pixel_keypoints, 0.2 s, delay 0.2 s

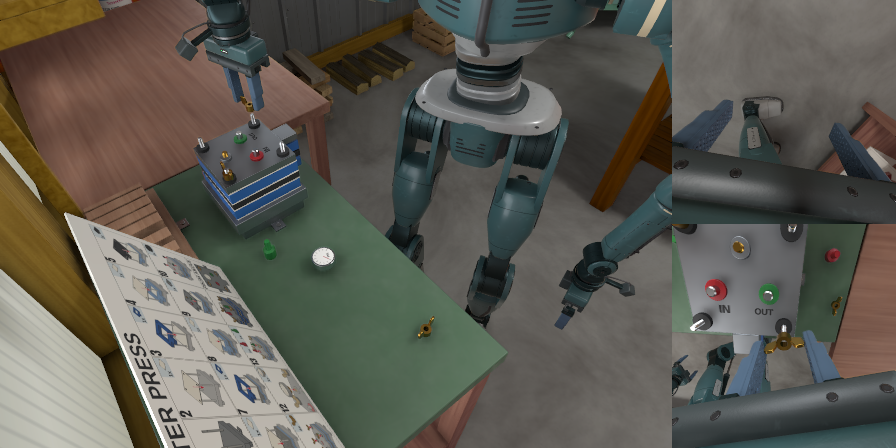R -167 -238 844, 7 65 75, -80 -42 44, 43. L 594 212 1135, 7 65 76, -60 63 -48, 110. Camera 1533, -7 -65 -75

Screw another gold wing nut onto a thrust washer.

R397228505423323509402311503 L747583500
